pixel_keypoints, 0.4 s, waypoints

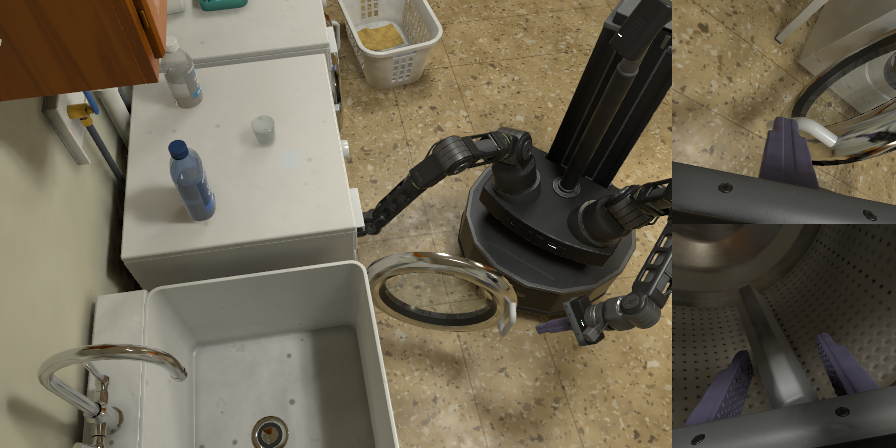R -100 45 1949, -83 20 51, 11 -85 51, 64. L 537 271 1502, -56 30 77, -35 -93 10, 0. Camera 2002, -4 -53 -85

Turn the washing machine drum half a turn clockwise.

R475517526452550531451528525 L745642500702648500705659500
